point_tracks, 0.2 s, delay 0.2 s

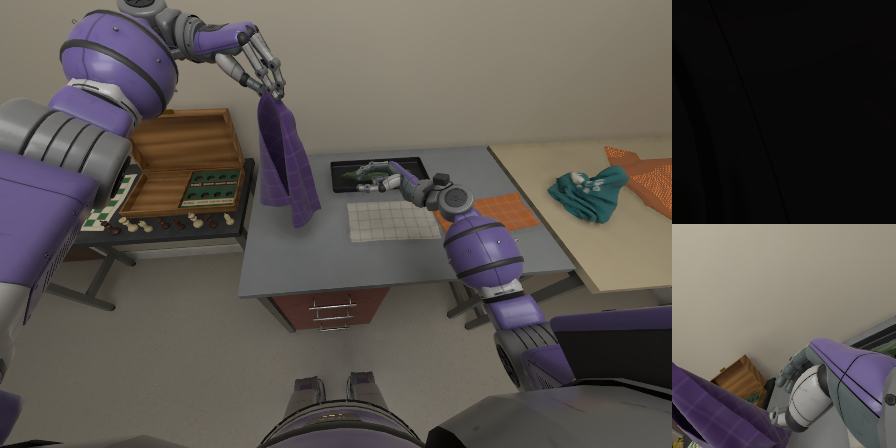R 65 -109 569, -97 14 22, 1 -82 58, 26, tips 15 26 124, 24 67 125, 6 67 125, -10 40 66. L -109 -236 401, 64 56 52, -73 23 65, 0, tips 16 -39 125, 22 -49 125, 6 -48 125, -11 -43 56. Base. Head -5 55. Camera 1425, 0 -57 -82
0: (409.4, 171.0, 0.543)
1: (360.9, 186.7, 0.556)
2: (359.9, 173.8, 0.583)
3: (0.015, 0.026, 0.124)
4: (0.024, 0.067, 0.125)
5: (0.006, 0.067, 0.125)
6: (-0.010, 0.040, 0.066)
10: (211.8, 22.7, 0.339)
11: (271.0, 94.9, 0.408)
12: (277.1, 88.1, 0.395)
13: (0.016, -0.039, 0.125)
14: (0.022, -0.049, 0.125)
15: (0.006, -0.048, 0.125)
16: (-0.011, -0.043, 0.056)
base: (0.000, 0.000, 0.000)
head: (-0.086, 0.958)

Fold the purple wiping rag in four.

4: (0.023, 0.068, 0.125)
5: (0.006, 0.068, 0.125)
6: (-0.010, 0.040, 0.065)
10: (211.8, 22.6, 0.339)
11: (271.0, 94.9, 0.408)
12: (277.1, 88.1, 0.395)
13: (0.018, -0.069, 0.110)
14: (0.019, -0.034, 0.119)
15: (0.005, -0.034, 0.117)
